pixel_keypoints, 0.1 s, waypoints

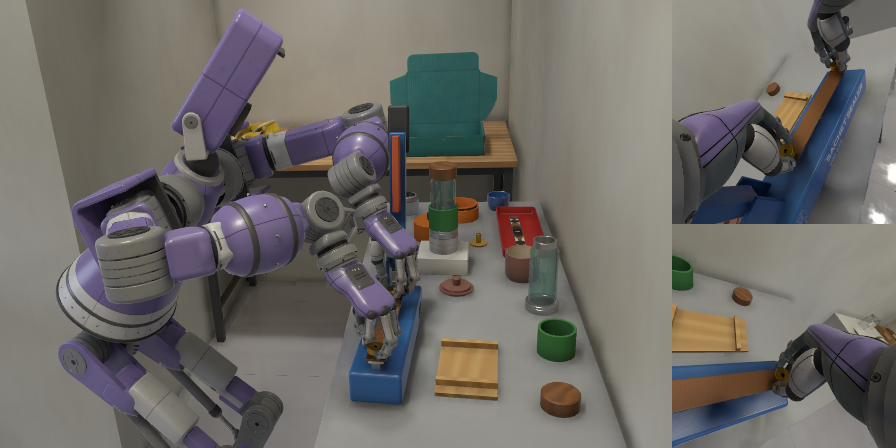R 63 191 1100, 7 93 37, 65 24 -72, 19, tips 15 29 124, 24 63 125, 6 64 125, -10 41 57. L 105 118 1281, 7 93 36, -70 -22 68, 19, tips 15 -29 125, 25 -63 126, 6 -63 125, -10 -42 56. Base. Camera 682, -6 -93 -37

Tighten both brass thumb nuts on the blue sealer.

R535576500533674495544682505t501503499i499498499m500498500r500501499 L553504499550590496561596503t500496499i499504499m500503499r500500501 B500501500
